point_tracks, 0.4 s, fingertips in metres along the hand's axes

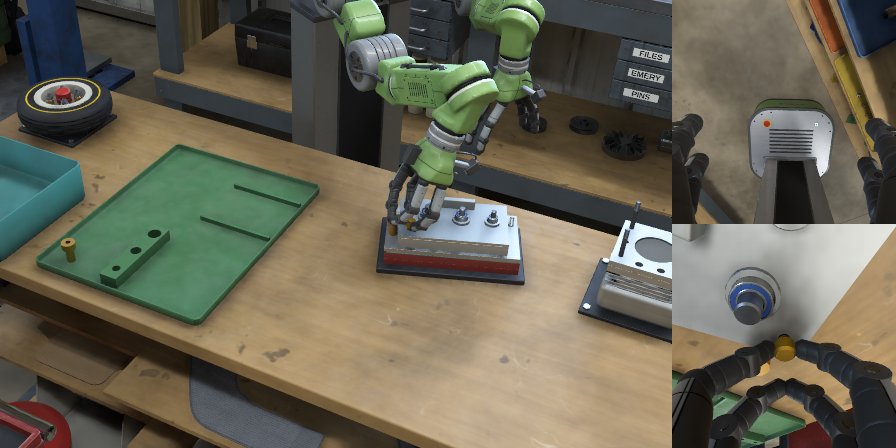R 115 -10 1503, -39 82 43, 32 56 -76, 13, tips 19 -13 146, 18 16 146, -18 6 146, -18 -5 146. L 347 -189 1826, -2 80 60, -84 31 -45, 126, tips 18 74 147, 18 -74 147, -18 -74 147, -18 74 147. Base. Camera 984, 2 -80 -60
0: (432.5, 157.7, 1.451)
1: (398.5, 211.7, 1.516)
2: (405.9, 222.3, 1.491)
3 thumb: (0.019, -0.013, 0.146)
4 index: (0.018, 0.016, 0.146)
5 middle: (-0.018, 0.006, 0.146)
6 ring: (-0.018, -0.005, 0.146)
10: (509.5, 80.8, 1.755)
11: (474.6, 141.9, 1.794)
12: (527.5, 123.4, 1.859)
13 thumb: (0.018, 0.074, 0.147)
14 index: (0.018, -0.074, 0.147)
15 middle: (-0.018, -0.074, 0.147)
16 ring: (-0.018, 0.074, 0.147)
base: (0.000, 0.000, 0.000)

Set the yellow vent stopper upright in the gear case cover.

0: (432.4, 159.8, 1.454)
1: (399.9, 215.7, 1.513)
2: (404.4, 222.2, 1.498)
3 thumb: (0.019, -0.006, 0.143)
4 index: (0.018, 0.005, 0.142)
5 middle: (-0.018, -0.006, 0.141)
6 ring: (-0.018, 0.008, 0.140)
10: (509.5, 80.9, 1.754)
11: (474.6, 142.0, 1.794)
12: (527.5, 123.4, 1.859)
